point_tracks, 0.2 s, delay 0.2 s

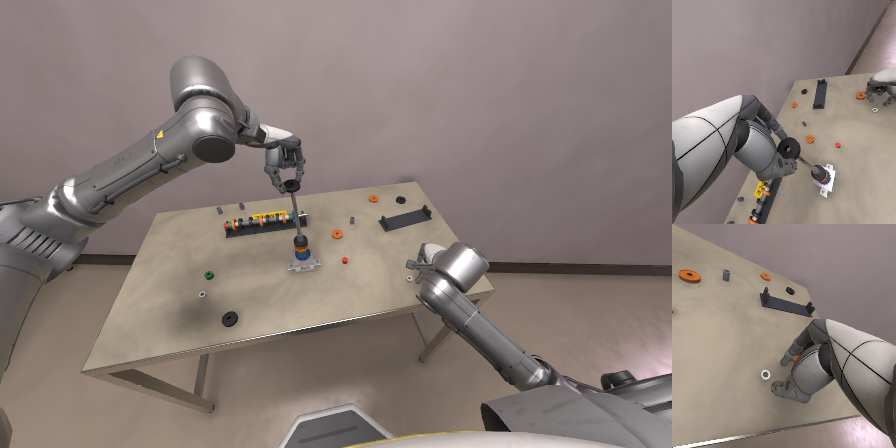R 239 141 691, -9 68 73, 25 -69 67, 16, tips 15 28 134, 16 73 135, 7 47 80, -11 43 71. L -102 -94 535, 7 73 68, -55 60 -58, 20, tips 14 -26 134, 17 -75 135, 7 -49 68, -11 -47 60. Base. Camera 1403, 0 -70 -72
0: (433.4, 246.7, 0.603)
1: (417.2, 276.9, 0.679)
2: (417.5, 266.6, 0.703)
3: (0.015, 0.028, 0.134)
4: (0.016, 0.073, 0.135)
5: (0.007, 0.047, 0.080)
6: (-0.011, 0.043, 0.071)
10: (277.1, 127.7, 0.453)
11: (283.6, 185.7, 0.523)
12: (295.4, 176.8, 0.547)
13: (0.014, -0.026, 0.134)
14: (0.017, -0.075, 0.135)
15: (0.007, -0.049, 0.068)
16: (-0.011, -0.047, 0.060)
base: (0.000, 0.000, 0.000)

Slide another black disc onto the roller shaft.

0: (433.3, 246.7, 0.603)
1: (417.2, 276.8, 0.679)
2: (417.4, 266.6, 0.703)
3: (0.015, 0.029, 0.134)
10: (276.5, 139.3, 0.474)
11: (287.3, 192.6, 0.545)
12: (294.5, 187.0, 0.560)
13: (0.015, -0.037, 0.132)
14: (0.018, -0.064, 0.133)
15: (0.007, -0.048, 0.068)
